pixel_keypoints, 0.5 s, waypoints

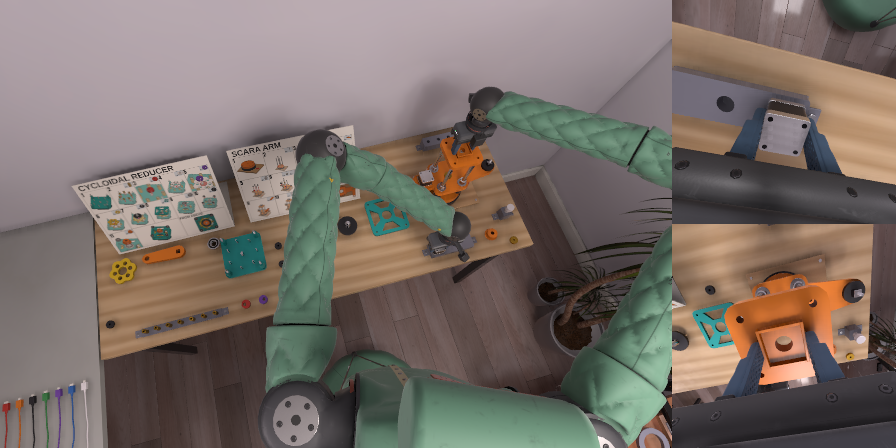R 393 -234 1179, 1 35 94, 97 -25 9, 49. L 361 81 1341, 0 35 94, -97 24 -9, 42. Base. Camera 1329, 0 -35 -94

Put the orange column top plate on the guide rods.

R637354511616391510633385509 L610516499594535500608530499 B500500500
